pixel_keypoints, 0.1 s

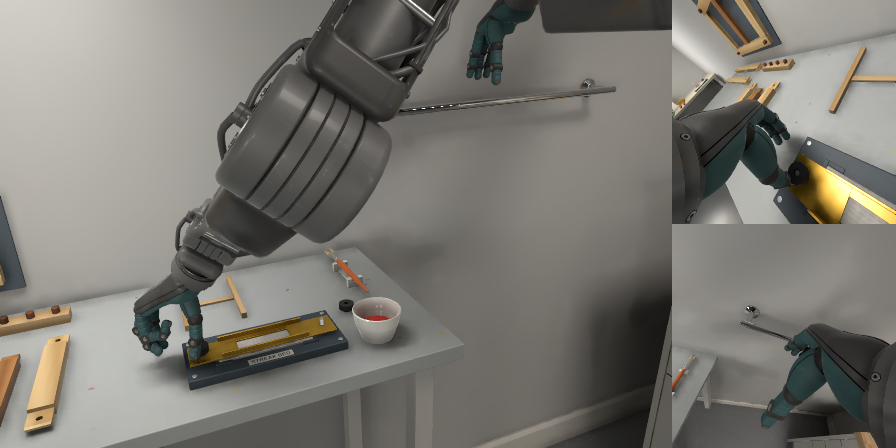R 272 -274 939, -8 93 36, -9 -36 93, 96, tips 15 -12 123, 21 106 124, 4 106 125, -13 107 122. L -247 187 789, 5 94 33, 98 2 -21, 48, tips 2 -10 124, 24 -73 125, 7 -73 125, -10 -40 66. Camera 477, -5 -94 -35

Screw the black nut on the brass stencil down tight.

R658170502657280503635271502 L328568512356673516326669511t523480499i500499500m500500500r500500500
